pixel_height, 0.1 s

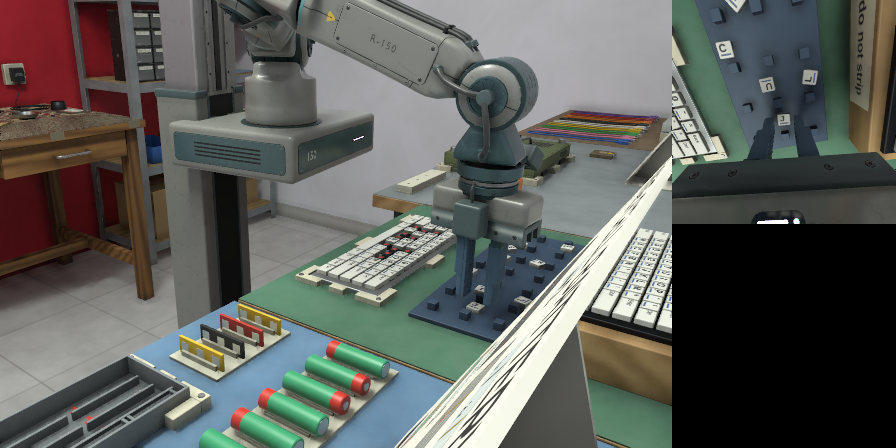R 168 290 596, 0 100 0, 75 0 -66, 24. Base. Camera 324, 0 33 94, 100 -1 0

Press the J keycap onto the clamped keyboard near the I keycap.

R475293027500500500500 B500500500
